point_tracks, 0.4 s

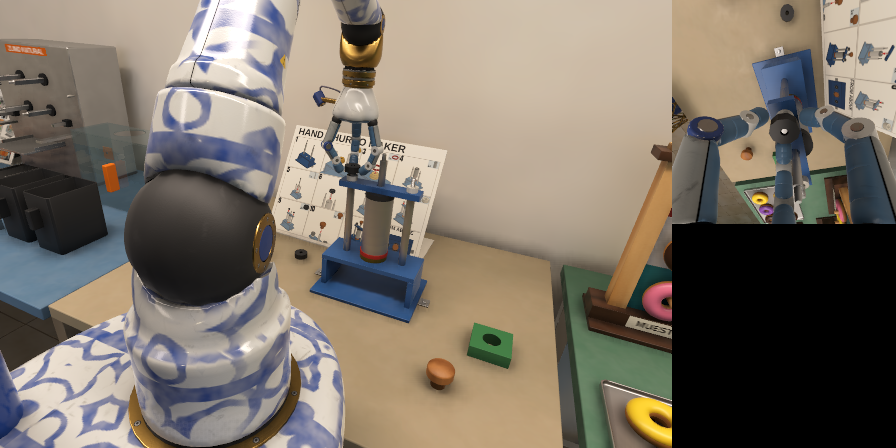R 31 -117 793, -6 90 44, 92 -12 37, 36, tips 0 -26 146, 22 14 146, -23 13 146. Base. Camera 511, 5 -90 -44
0: (355.8, 101.4, 0.741)
1: (337.9, 164.9, 0.783)
2: (363.6, 163.0, 0.804)
3: (0.000, -0.026, 0.146)
4: (0.022, 0.014, 0.146)
5: (-0.023, 0.013, 0.146)
base: (0.000, 0.000, 0.000)

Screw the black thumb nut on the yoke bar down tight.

0: (356.1, 101.3, 0.740)
1: (348.6, 168.2, 0.767)
2: (353.4, 160.1, 0.817)
4: (0.023, 0.014, 0.146)
